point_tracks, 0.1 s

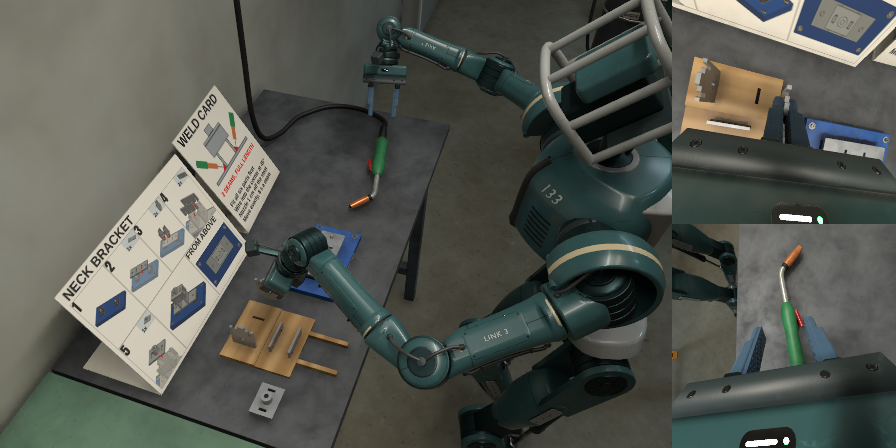R 122 -295 1588, -6 97 22, -99 -9 10, 50. L -148 129 1289, -45 41 79, 32 -75 58, 5. Base. Camera 1117, -2 -69 -72
0: (384.7, 64.2, 1.562)
1: (394.4, 111.9, 1.584)
2: (367.9, 110.2, 1.591)
10: (288.0, 263.1, 1.194)
11: (268.4, 278.7, 1.296)
12: (263.8, 288.0, 1.281)
base: (0.000, 0.000, 0.000)

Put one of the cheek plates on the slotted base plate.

0: (384.8, 64.1, 1.562)
1: (394.4, 111.9, 1.584)
2: (367.9, 110.1, 1.591)
10: (303.9, 243.1, 1.213)
11: (282.3, 262.9, 1.311)
12: (278.7, 269.9, 1.298)
